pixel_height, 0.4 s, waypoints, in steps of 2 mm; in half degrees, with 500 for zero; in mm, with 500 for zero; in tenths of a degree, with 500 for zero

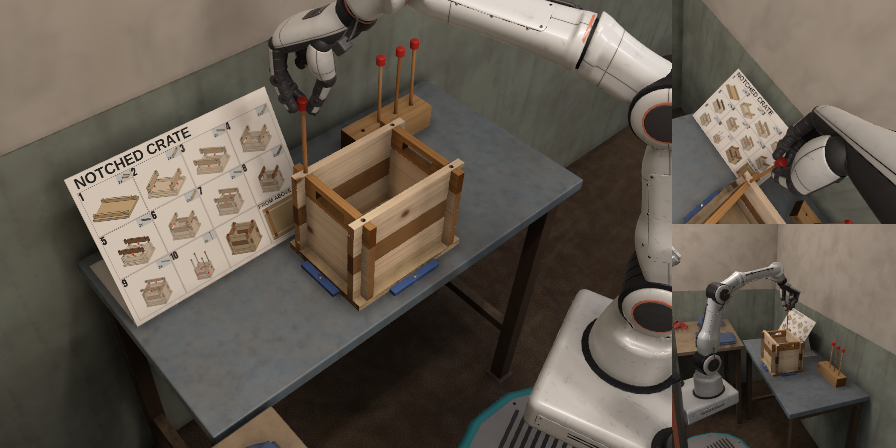R -55 756 1016, -2 100 2, -87 -3 49, 9, tips 21 50 177, 34 81 178, 9 81 177, -15 61 80, -31 59 73. Base. Camera 1925, 0 72 69, 100 0 0

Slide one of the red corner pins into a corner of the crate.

R304130551498501500491t503518495i497487496m499493497r500500500l501500500 B500500500
